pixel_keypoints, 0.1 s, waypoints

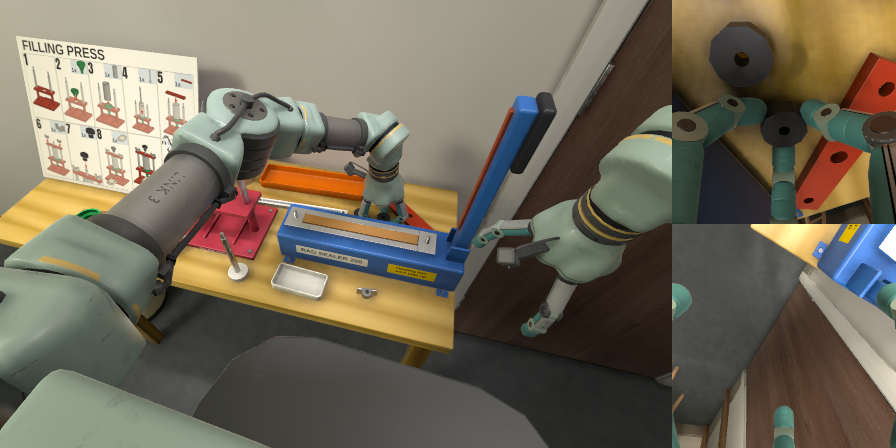R 272 71 467, 1 50 87, 25 -84 48, 137, tips 0 -76 147, 66 38 147, -66 38 147. L 114 -15 788, 11 60 79, 14 -80 58, 28, tips 0 22 146, 20 -11 146, -19 -11 146. Base. Head 17 50. Camera 1476, 0 -64 -77

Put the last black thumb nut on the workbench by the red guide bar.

R744514500691645510689511491t500510499i491495499m509495499 L546438501547477503546503498t500502500i502499500m498499500 B500500500 E499500
